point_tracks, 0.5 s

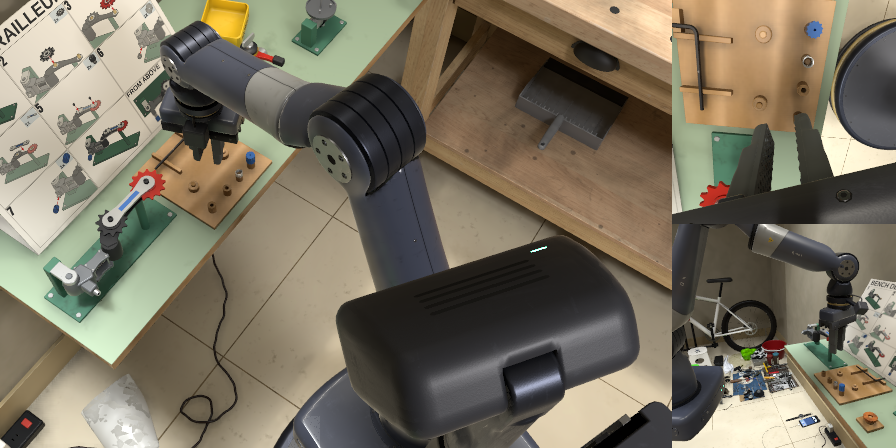R -196 -109 1229, -6 49 87, 98 19 -4, 20. Base. Camera 1147, 6 -49 -87
0: (200.1, 103.7, 1.124)
1: (194.3, 149.8, 1.229)
2: (219.8, 154.8, 1.228)
base: (0.000, 0.000, 0.000)

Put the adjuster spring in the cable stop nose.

0: (229.2, 106.3, 1.162)
1: (222.8, 159.7, 1.259)
2: (243.1, 146.5, 1.274)
